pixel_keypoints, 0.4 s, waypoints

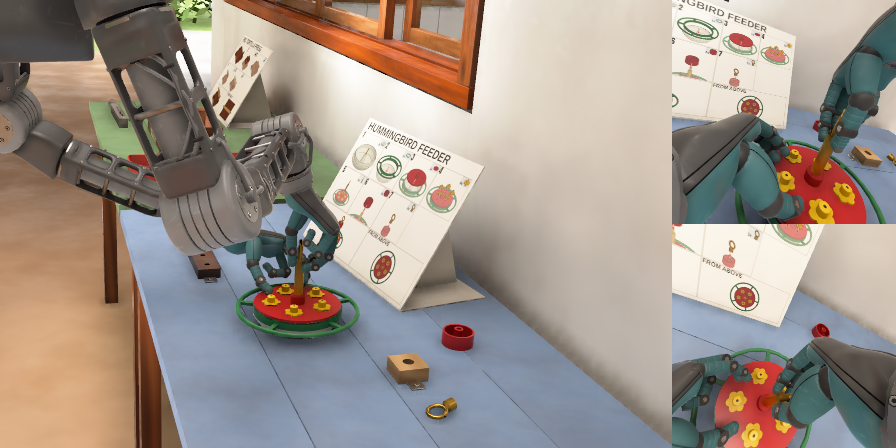R -58 64 1430, -33 90 29, 94 28 20, 8, tips 15 33 124, 24 57 125, 6 55 124, -10 42 56. L -90 105 1491, 41 83 -39, -86 20 -46, 53, tips 16 -13 124, 24 -80 125, 6 -81 125, -10 -40 66. Base. Camera 640, 6 -94 -32

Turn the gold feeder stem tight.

R479467481459551505467561493t504514496i498491497m500494497r500499501 L422511502430602504459592499t492498500i500500500m497504500r500500500 B500499500
